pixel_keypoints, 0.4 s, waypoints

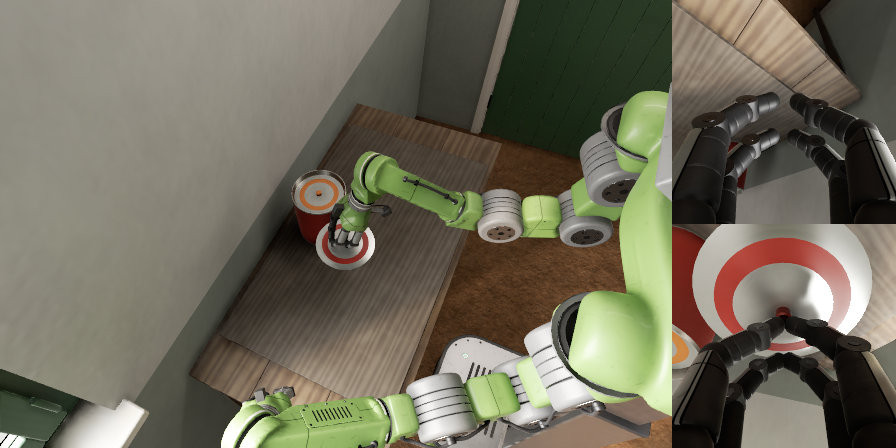R 8 36 1116, -30 57 76, 18 82 -54, 0, tips 19 -6 147, 18 9 147, -18 4 146, -18 -5 146. L -125 359 877, -4 20 98, -96 26 -9, 8, tips 18 12 146, 18 -12 147, -18 -11 146, -18 11 146. Base. Camera 1167, -6 -54 -84

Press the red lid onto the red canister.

R505424484490466485490476485t500525484i500464476m500466476r500534477 L430788500429771499446763500t500500500i500499500m500500500r500500500 B500500500
